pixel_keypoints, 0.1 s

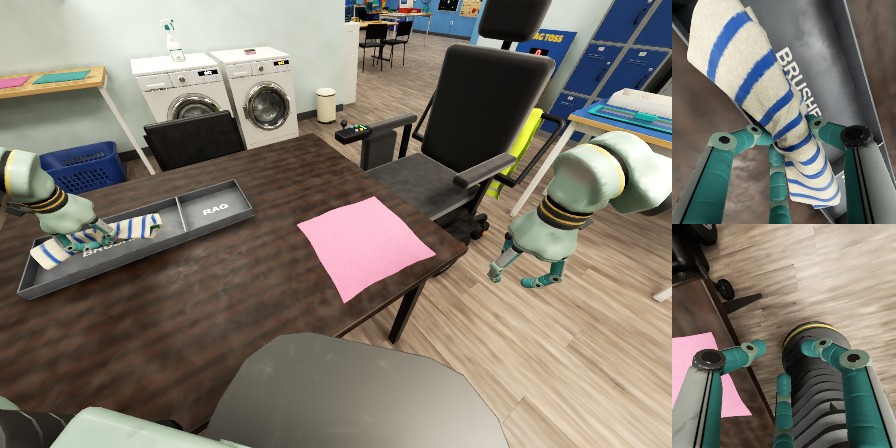R 349 97 486, 0 72 70, -20 68 -70, 46, tips 0 -31 147, 27 15 146, -27 15 147. L -600 36 616, -15 53 83, -52 -76 40, 29, tips 0 32 148, 10 -14 142, -10 -16 143. Base. Camera 539, 0 -72 -70

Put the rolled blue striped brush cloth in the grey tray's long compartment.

R707508500668553496677589504t500500500i500500500m500500500 L237483555271515541272530551t500478493i498510497m504512496 B500500500
